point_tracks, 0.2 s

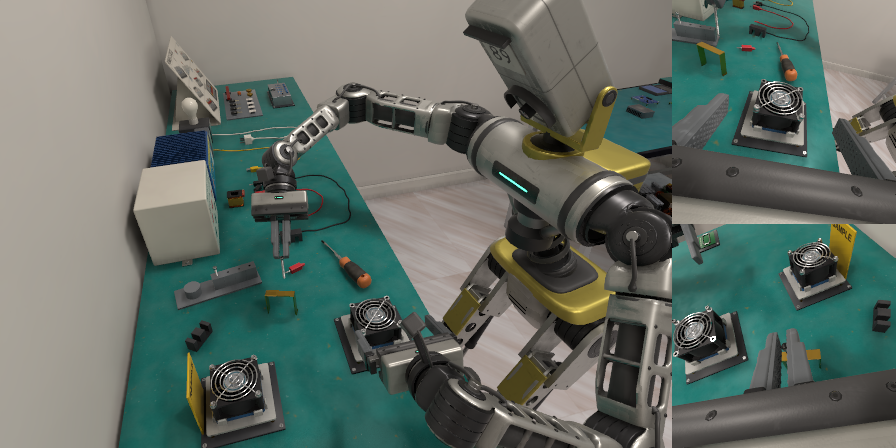R -108 55 850, 6 94 -33, -100 5 -2, 8. L 97 174 698, -22 -22 95, 97 -17 18, 110. Base. Camera 694, -3 -80 -59
0: (279.3, 195.2, 0.890)
1: (287.2, 250.6, 0.850)
2: (273.1, 251.4, 0.850)
10: (425.7, 370.7, 0.584)
11: (432.0, 321.6, 0.710)
12: (356.4, 338.7, 0.686)
base: (0.000, 0.000, 0.000)

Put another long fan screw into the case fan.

0: (294.3, 199.9, 0.866)
1: (308.7, 255.9, 0.829)
2: (298.4, 257.4, 0.826)
10: (425.7, 370.7, 0.584)
11: (432.0, 321.5, 0.710)
12: (356.4, 338.7, 0.686)
